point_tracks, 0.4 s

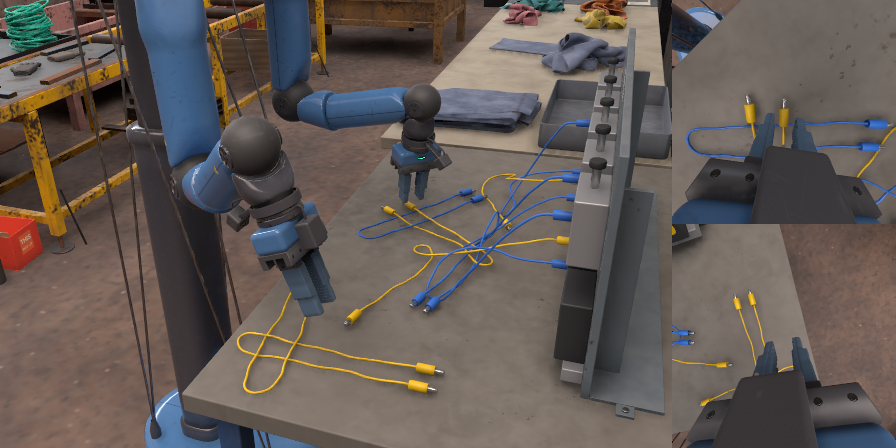R -25 102 916, 37 89 26, -45 42 -79, 24. L 166 -67 1514, -3 79 61, 94 -19 29, 27. Base. Camera 681, -4 -89 -46
0: (281.7, 218.8, 0.884)
1: (324.2, 291.0, 0.933)
2: (308.6, 307.8, 0.898)
10: (416.1, 145.8, 1.440)
11: (420.3, 190.8, 1.521)
12: (400.8, 194.6, 1.507)
base: (0.000, 0.000, 0.000)

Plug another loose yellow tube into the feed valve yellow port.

0: (282.0, 219.0, 0.884)
1: (324.5, 291.2, 0.933)
2: (308.8, 308.0, 0.898)
10: (418.6, 159.6, 1.441)
11: (419.6, 199.5, 1.533)
12: (400.3, 203.4, 1.519)
